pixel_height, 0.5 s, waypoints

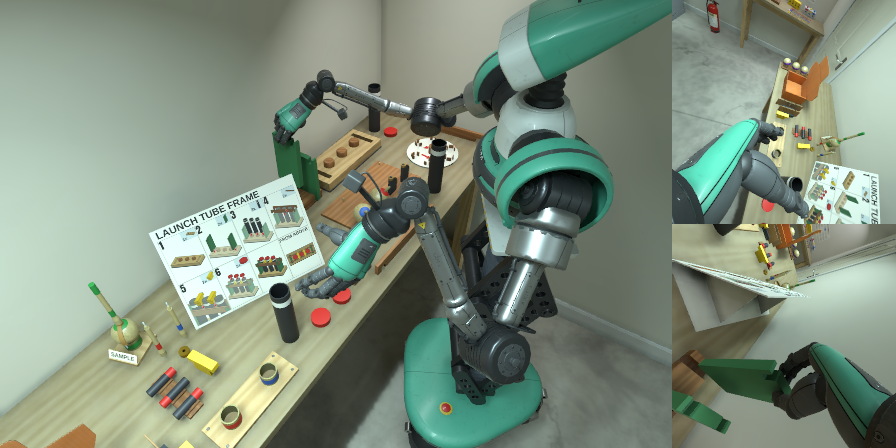R -208 768 1179, -45 83 34, -60 0 -80, 14, tips 16 32 124, 23 61 125, 7 60 125, -10 40 60, -21 40 54. L -82 604 535, -67 54 50, 30 -42 86, 96, tips 15 12 123, 21 -106 124, 4 -106 125, -13 -107 122, -28 -104 102. Base. Camera 1057, -5 70 71, 100 6 0

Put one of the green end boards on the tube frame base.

R295105361499500499487t500511497i499495498m499494497r500501498l500501497 L312256452 B500500500
